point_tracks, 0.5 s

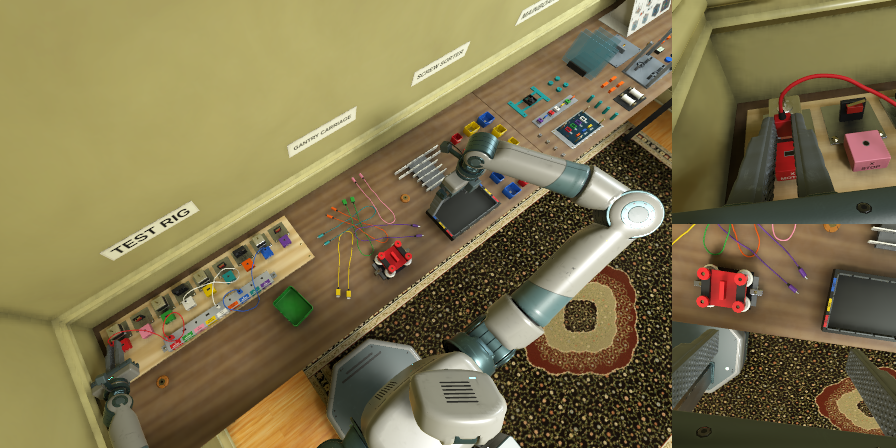R 356 -76 1070, 0 40 92, 81 -54 24, 128. L -778 431 1188, -52 -47 72, 81 -54 23, 16. Base. Camera 1353, 0 -40 -92
0: (460.5, 179.1, 0.960)
1: (430.2, 211.3, 1.052)
2: (464.5, 186.9, 1.087)
10: (114.8, 372.7, 1.102)
11: (117.9, 342.7, 1.193)
12: (108.1, 349.1, 1.184)
base: (0.000, 0.000, 0.000)

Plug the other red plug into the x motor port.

0: (460.6, 179.0, 0.960)
1: (430.3, 211.3, 1.052)
2: (464.5, 186.9, 1.088)
10: (118.7, 372.5, 1.120)
11: (119.2, 344.4, 1.209)
12: (113.8, 347.9, 1.204)
